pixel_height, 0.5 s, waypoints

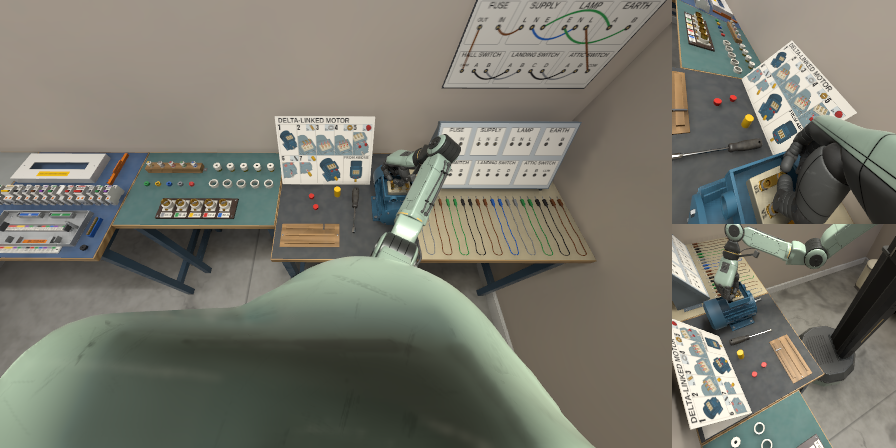R 220 724 588, 2 100 -3, -61 3 79, 0, tips 20 44 129, 26 67 131, 8 53 87, -14 49 78. Base. Camera 914, 0 88 48, 100 0 0

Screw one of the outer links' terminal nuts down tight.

R392180189500500500504t502495500i500505500m500500499r500500500 B500500500
